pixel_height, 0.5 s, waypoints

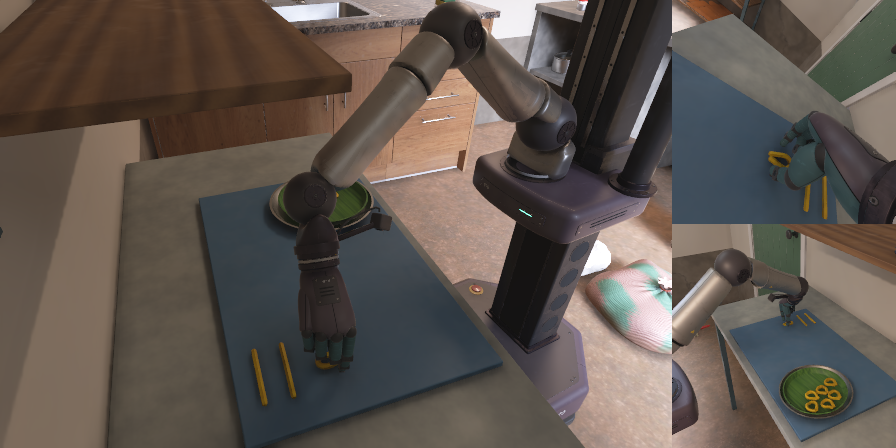R 0 551 427, 0 100 0, 22 0 -97, 21, tips 15 20 125, 15 69 127, 6 44 73, -9 41 65, -21 39 59. Base. Camera 586, 0 59 81, 100 1 0

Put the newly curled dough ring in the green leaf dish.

R331352037501617500521t500487500i499517498m500500501r500500501l500500501 B500500500
